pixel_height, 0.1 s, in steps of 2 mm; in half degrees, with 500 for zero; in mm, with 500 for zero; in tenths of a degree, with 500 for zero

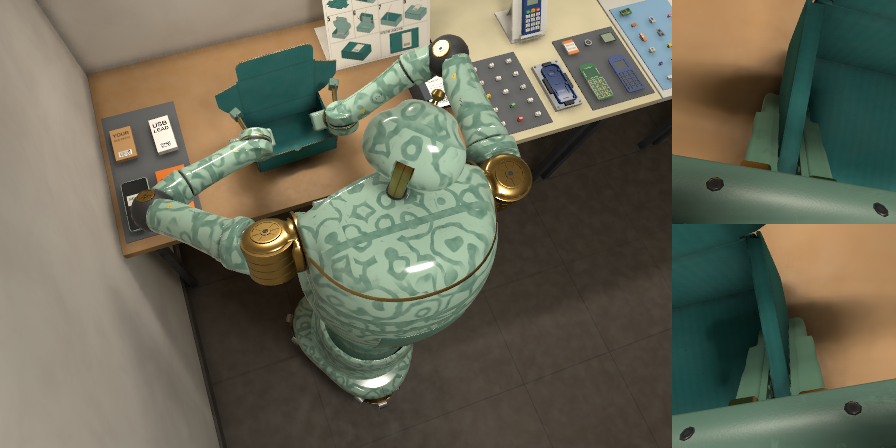R 18 1215 799, -21 81 55, 93 0 36, 9. L -190 1221 713, -20 82 53, 93 0 36, 9. Base. Camera 2046, 4 93 36, 100 -4 0

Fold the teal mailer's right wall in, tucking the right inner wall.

R322118409498501499498 L249142409502501500492 B500500500
